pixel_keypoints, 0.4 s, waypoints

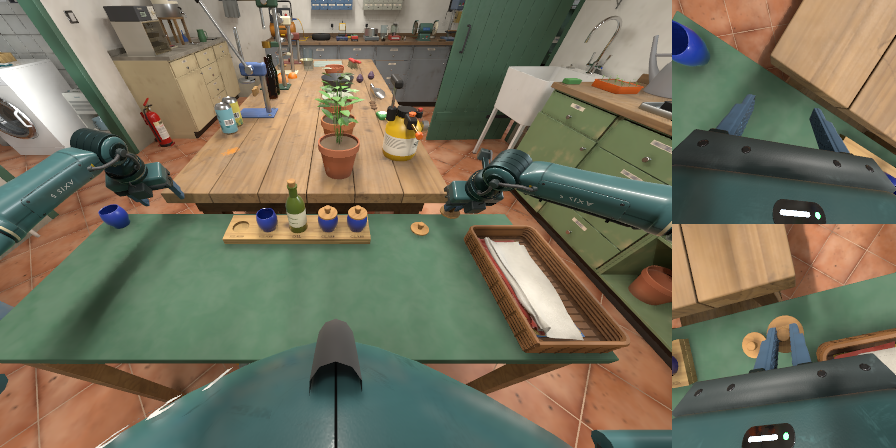R 326 -47 625, 1 26 97, 100 1 -2, 17. L -483 -73 626, -14 36 92, 94 -25 24, 78. Base. Head 0 45. Camera 1299, 0 -71 -71

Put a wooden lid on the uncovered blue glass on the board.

R646447372612476398623476396 L298424499 B500500500 E501499
